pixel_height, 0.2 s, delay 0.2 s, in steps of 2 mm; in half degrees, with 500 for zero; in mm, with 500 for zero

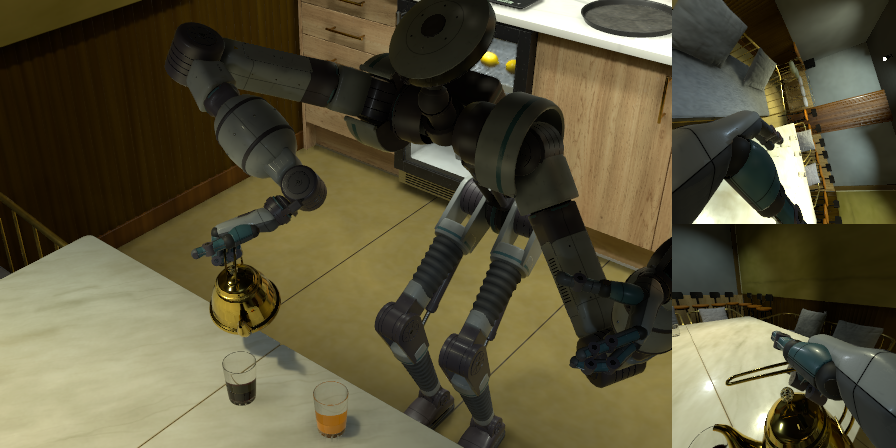R -248 1103 1514, -24 83 -51, -97 -19 14, 0, tips 84 117 99, 33 58 73, 7 55 67. L 367 915 1144, -99 -11 -10, -5 -38 92, 119, tips 21 13 152, 30 -130 154, 6 -130 154. Camera 2050, -1 54 84, 100 2 0

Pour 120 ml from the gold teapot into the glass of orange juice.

R225283471508498500500t499500500i500502498m500502499 L575316568
